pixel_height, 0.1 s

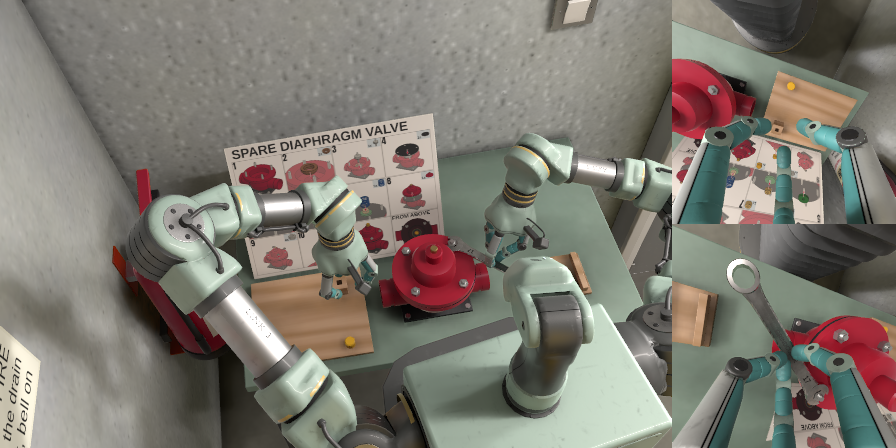R 202 1180 720, -20 95 -23, -98 -18 11, 3, tips 0 -4 145, 16 9 147, -6 3 146. L -90 1090 626, 0 100 0, -55 0 -83, 34, tips 0 25 147, 22 -12 146, -21 -12 147. Camera 1307, -8 82 57, 100 10 0

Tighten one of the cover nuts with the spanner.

R493257127500506500536t500528478i462478466m536480463 L344281217500500500501t500500500i500500500m500500500
